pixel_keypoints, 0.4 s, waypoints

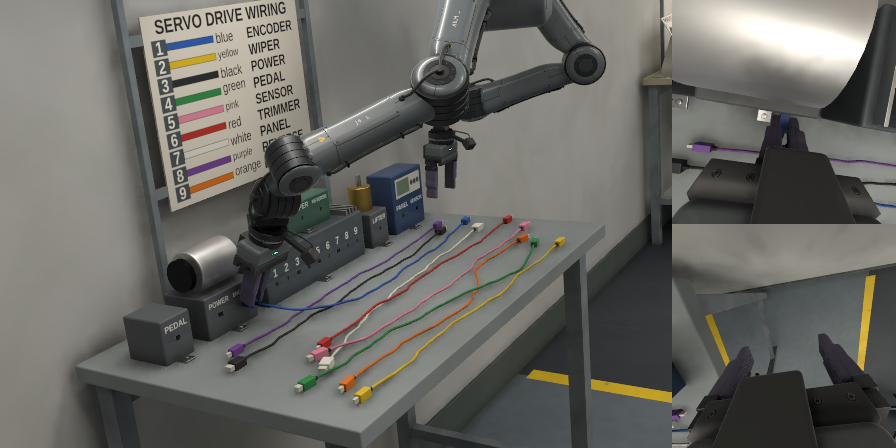R 275 -93 2341, 3 95 31, 54 -27 79, 94. L -152 129 1620, -25 84 48, 56 -28 78, 13. Base. Camera 1411, -11 -96 -27

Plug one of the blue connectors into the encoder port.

R604379500 L430522499424597502408611495 B500500500
